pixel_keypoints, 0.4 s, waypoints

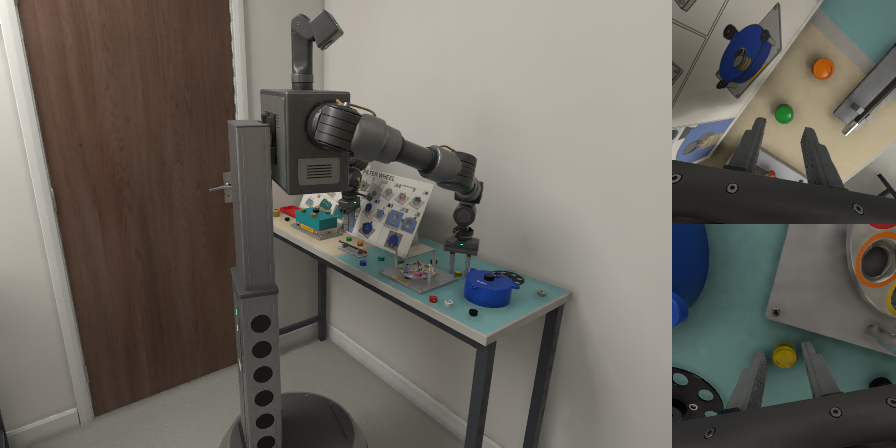R 429 163 1547, -2 95 30, -92 -13 37, 38. L 55 9 1862, -1 95 31, -47 27 -84, 40. Base. Camera 639, 1 -95 -30

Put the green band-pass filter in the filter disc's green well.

R624520500625569503616567497 L513461500509505500515499500 B500500500
